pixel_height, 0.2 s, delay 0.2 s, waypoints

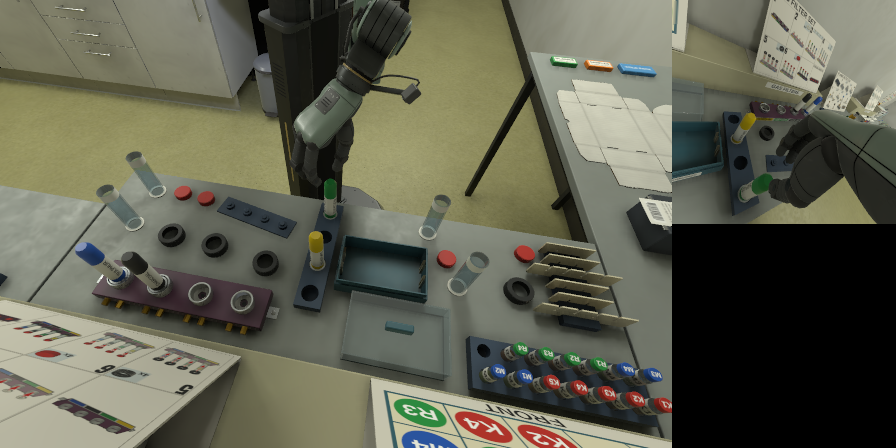R -13 448 449, -1 100 0, -83 -1 -56, 37, tips 19 28 149, 31 84 150, 8 84 150, -13 48 80. Base. Camera 622, 1 82 57, 100 -2 0

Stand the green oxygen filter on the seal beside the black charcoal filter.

R329171162501500499501t500500500i499500500r500500500 B500500500
